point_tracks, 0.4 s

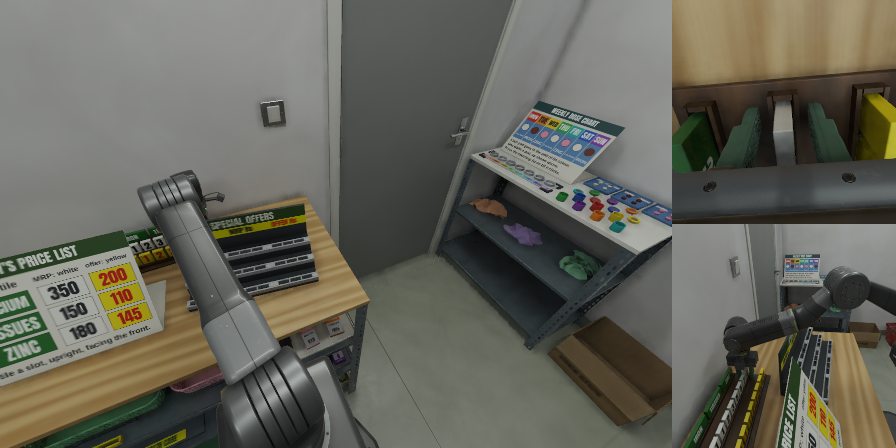R -496 31 1038, 0 75 66, 43 60 -67, 40. Base. Camera 734, 0 -75 -66
0: (196.4, 206.7, 0.959)
1: (206.2, 226.4, 1.059)
2: (208.0, 235.9, 1.018)
base: (0.000, 0.000, 0.000)

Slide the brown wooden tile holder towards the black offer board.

0: (196.5, 206.7, 0.959)
1: (206.5, 227.8, 1.052)
2: (207.7, 234.4, 1.024)
